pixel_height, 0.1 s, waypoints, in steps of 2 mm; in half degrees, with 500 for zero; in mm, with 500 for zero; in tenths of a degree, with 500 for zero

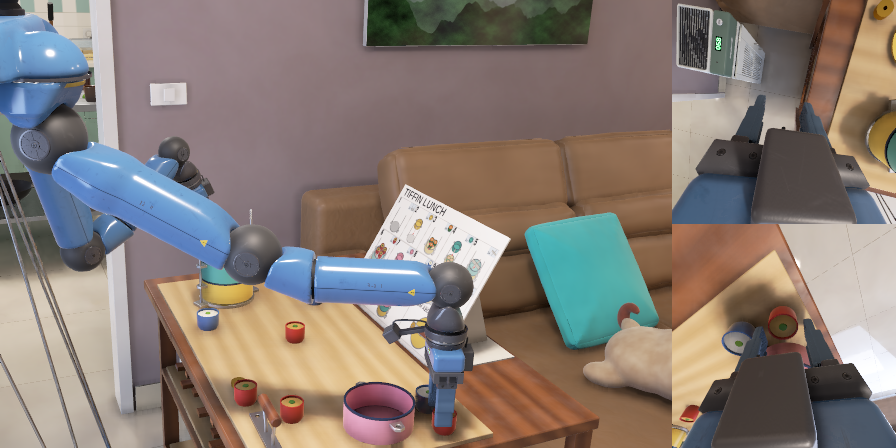R 195 687 1137, 0 100 0, 4 -1 -100, 52. L -311 620 1902, 31 90 31, 42 17 -89, 51. Base. Camera 1539, 1 31 95, 100 -3 0

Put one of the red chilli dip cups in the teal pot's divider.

R439408425501500501483 L208222459500499501500 B500500500
